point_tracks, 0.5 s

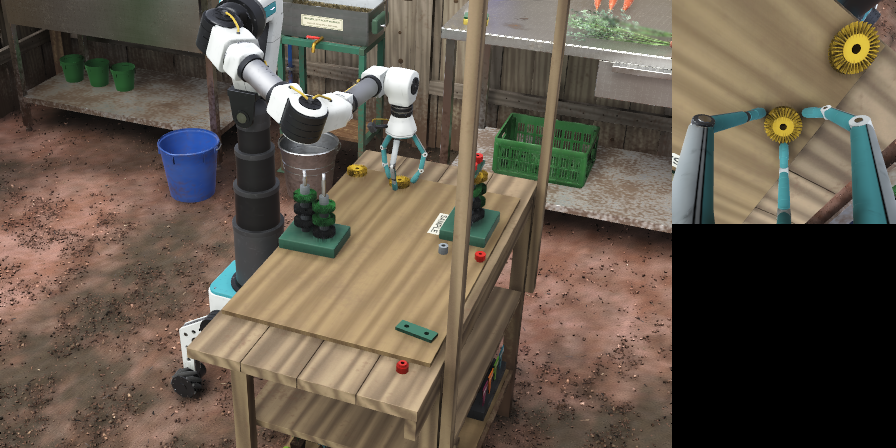R 178 -122 2705, 0 86 51, 35 -48 81, 64, tips 0 -38 199, 33 19 199, -34 19 199. Base. Camera 1290, 0 -86 -51
0: (399.7, 140.7, 2.644)
1: (393.8, 186.1, 2.671)
2: (402.7, 172.9, 2.738)
3: (0.000, -0.038, 0.199)
4: (0.033, 0.019, 0.199)
5: (-0.034, 0.019, 0.199)
base: (0.000, 0.000, 0.000)

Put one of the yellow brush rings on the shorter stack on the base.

0: (399.7, 140.6, 2.644)
1: (395.3, 183.9, 2.682)
2: (401.4, 174.9, 2.727)
3: (0.000, -0.015, 0.194)
4: (0.005, 0.002, 0.192)
5: (-0.005, 0.002, 0.192)
